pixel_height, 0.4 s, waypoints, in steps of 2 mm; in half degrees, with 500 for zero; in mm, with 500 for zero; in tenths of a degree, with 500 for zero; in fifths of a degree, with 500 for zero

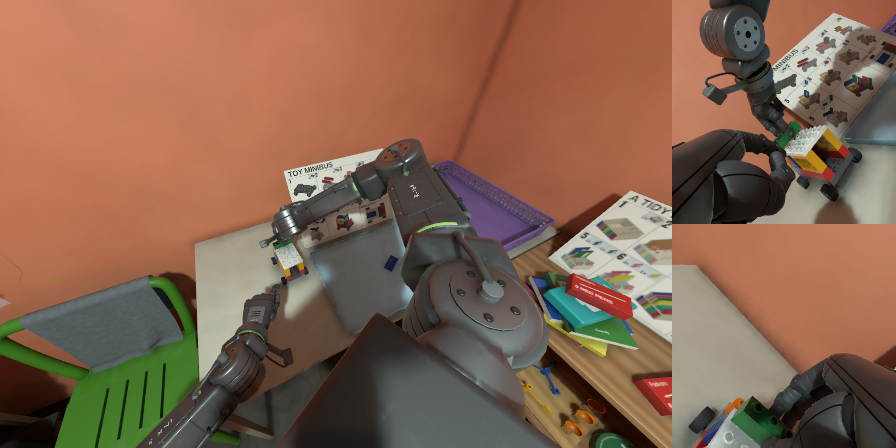R -177 554 497, -2 100 7, -51 -7 85, 11, tips 13 28 104, 20 52 105, 6 52 105, -9 36 47, -18 35 43. L -164 558 271, -3 88 47, 5 47 -88, 0, tips 28 -66 79, 24 -92 102, 4 -34 54, -8 -32 49, -18 -31 46. Base. Head -50 44. Camera 1427, 0 69 72, 100 0 0

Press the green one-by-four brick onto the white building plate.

R282241434501501501489t501512496i499494498m500494498r500500500l501499501 L272306434t500500501i500501500m500500500r500500500l500500500 B500500500
